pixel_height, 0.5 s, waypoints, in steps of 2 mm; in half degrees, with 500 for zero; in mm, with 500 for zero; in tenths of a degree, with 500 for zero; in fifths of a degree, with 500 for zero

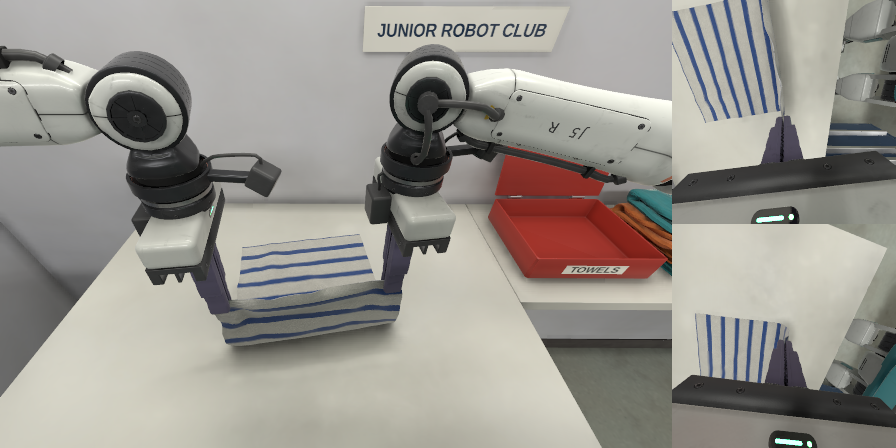R 80 332 267, 0 100 -1, 15 -1 -99, 2. L -156 332 232, -3 100 0, 15 0 -99, 2. Base. Head 0 40. Camera 1248, 0 65 76, 100 0 0

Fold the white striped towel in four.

R380246461502500502498 L224262461502500495502 B500500500 E500500
